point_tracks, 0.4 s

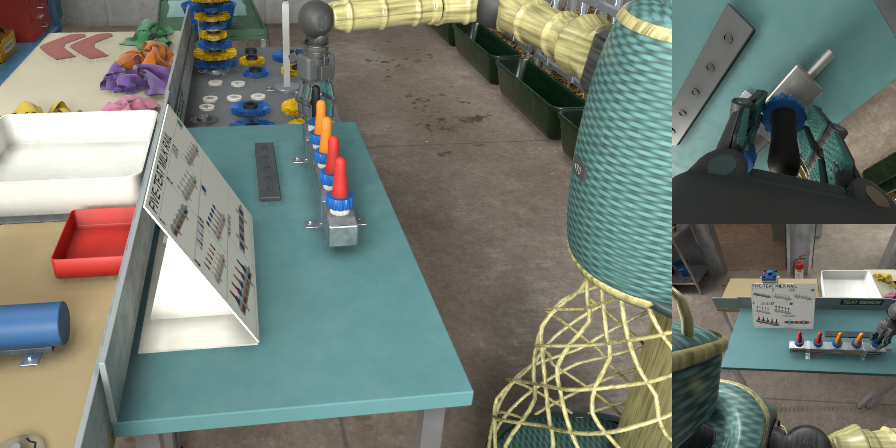R -51 -289 1712, -2 87 50, 83 -27 49, 53. Base. Camera 717, 2 -87 -50
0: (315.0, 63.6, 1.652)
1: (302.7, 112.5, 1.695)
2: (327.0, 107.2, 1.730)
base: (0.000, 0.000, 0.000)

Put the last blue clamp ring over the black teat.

0: (314.8, 63.9, 1.653)
1: (302.0, 109.0, 1.719)
2: (327.8, 111.4, 1.706)
